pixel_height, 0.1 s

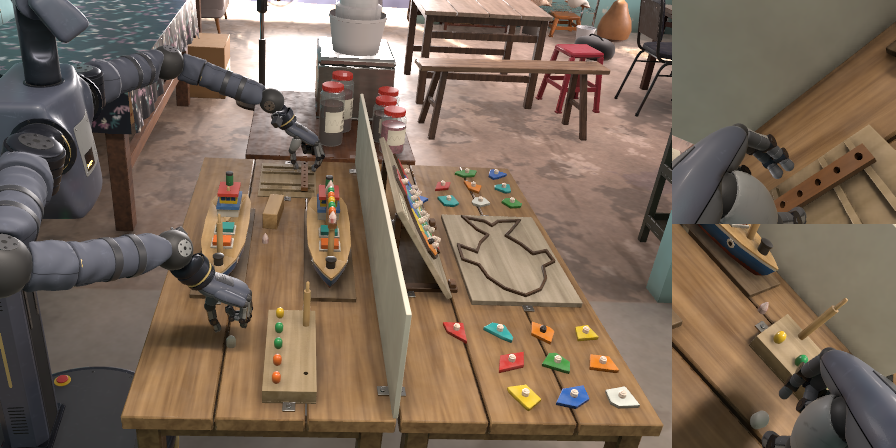R -162 858 1120, 0 100 0, 96 0 29, 22, tips 15 21 124, 16 72 126, 6 43 74, -10 40 66, -22 39 59. L -44 863 1917, 0 100 0, -100 0 -4, 38, tips 15 -20 124, 23 -73 126, 6 -73 126, -10 -40 66, -21 -39 59. Camera 914, 3 48 88, 100 -6 0

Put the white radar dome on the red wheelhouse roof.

R230325050500500500499t500501500i500500500m500500500r500500499l501500499 L304165051500500500501t500500500i500500500m500500500r500500500l500500500
